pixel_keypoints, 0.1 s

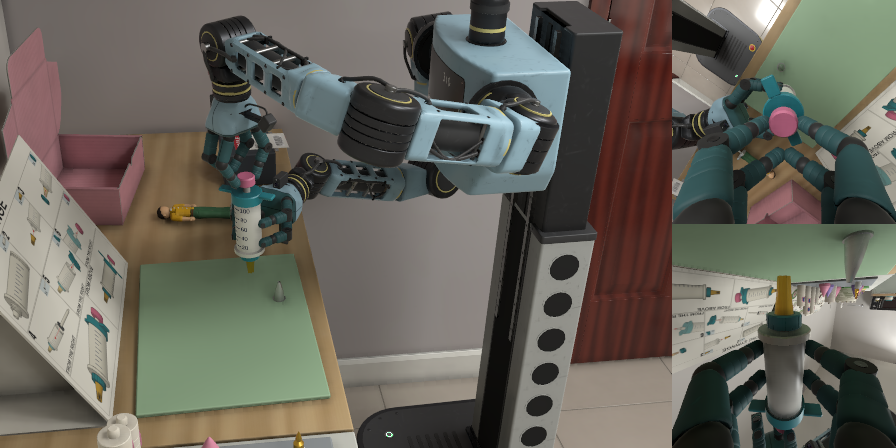R -144 7 1452, -42 44 -79, 91 23 -36, 36, tips 19 -26 130, 19 26 131, -19 26 131, -19 -25 131. L -160 -84 1403, 0 85 52, -69 37 -62, 25, tips 19 20 131, 19 -21 131, -19 -6 127, -19 7 127. Base. Camera 851, 2 -87 -50

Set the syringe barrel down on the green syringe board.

R448461500404500498425509502t501528489i498456475m498455473r498544474 L397319499389429497414412501t500506500i500494500m500491501r500508501 B500500500
